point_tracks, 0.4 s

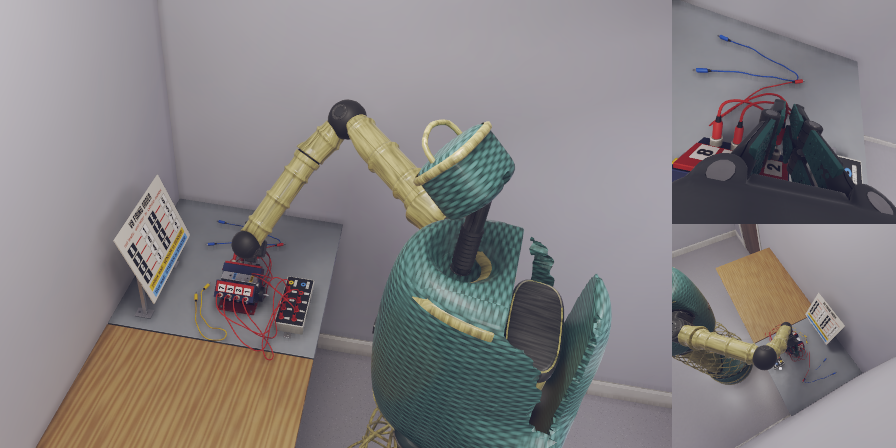R -262 85 2017, 4 10 99, 98 16 -6, 9. Base. Camera 1534, 8 -76 -65
0: (251.7, 245.9, 1.898)
1: (253.8, 247.3, 2.018)
2: (262.3, 248.8, 2.017)
base: (0.000, 0.000, 0.000)

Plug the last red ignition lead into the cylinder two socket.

0: (252.1, 246.3, 1.899)
1: (255.6, 248.0, 2.019)
2: (261.3, 248.9, 2.018)
